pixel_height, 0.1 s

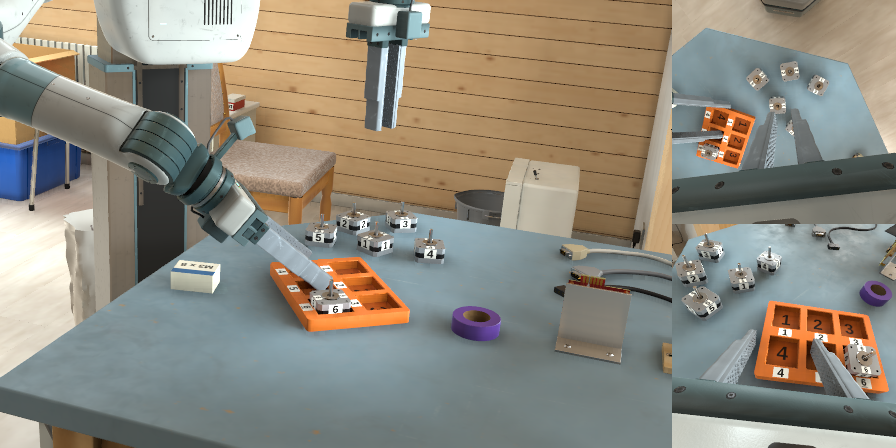R -7 434 1065, 72 64 24, 32 0 -95, 82. L 82 265 1227, -1 100 0, 67 0 74, 22. Camera 455, 2 33 94, 100 -6 0

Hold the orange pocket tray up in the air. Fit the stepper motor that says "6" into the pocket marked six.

R309256034 L380119190
